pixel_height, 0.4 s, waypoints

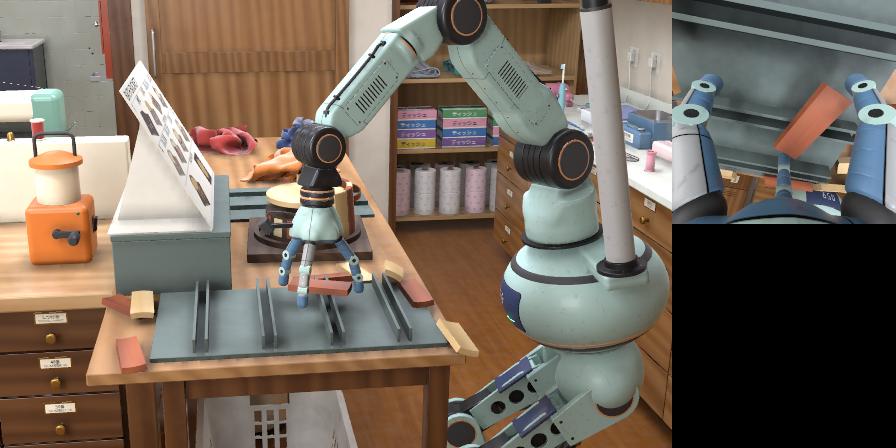R -37 582 1476, -3 99 -10, 24 11 97, 142, tips 0 -80 147, 69 40 147, -69 40 147. Base. Camera 633, 0 30 95, 100 0 0

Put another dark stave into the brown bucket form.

R314287051500499500476t500513500i488493500m511494500 B500500500
